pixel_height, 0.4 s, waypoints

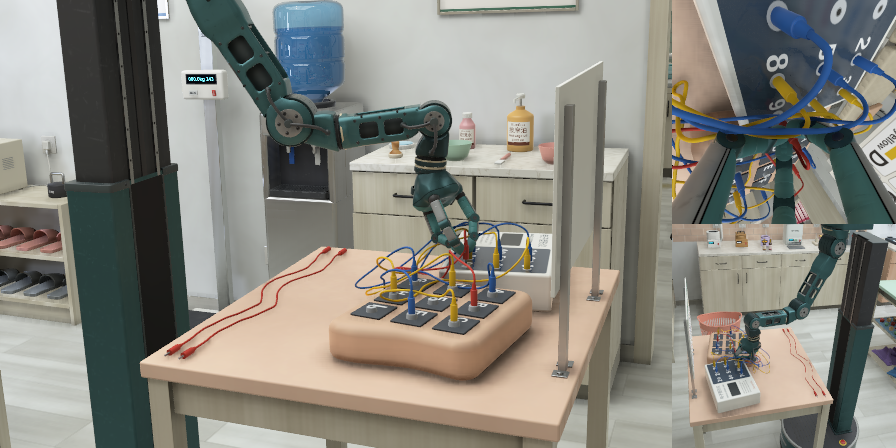R 213 444 1564, 34 80 -49, 54 -59 -60, 1, tips 0 -3 148, 10 6 152, -10 6 152. Base. Camera 552, -1 24 97, 100 4 0

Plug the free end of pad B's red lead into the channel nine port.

R460248105500500500499t500503498i483490490m516491490 B500500500
